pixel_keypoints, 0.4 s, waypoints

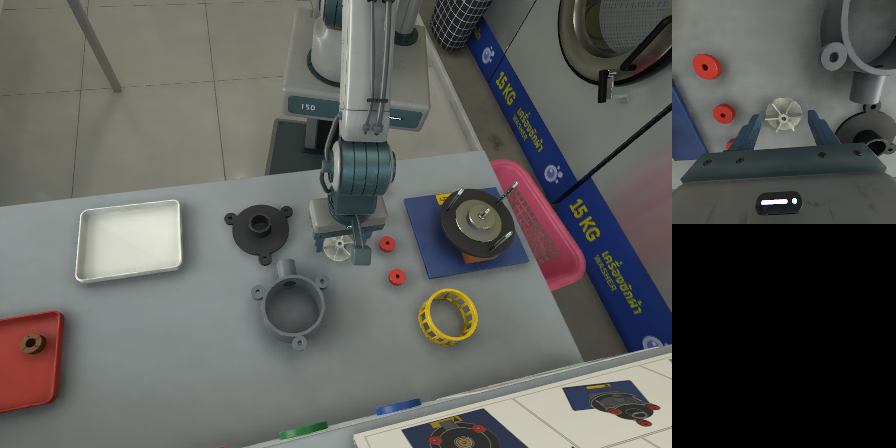R 8 30 684, -11 45 89, -97 14 -19, 68. Camera 1463, 11 -46 -88

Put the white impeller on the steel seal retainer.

R512481518515526510490532522
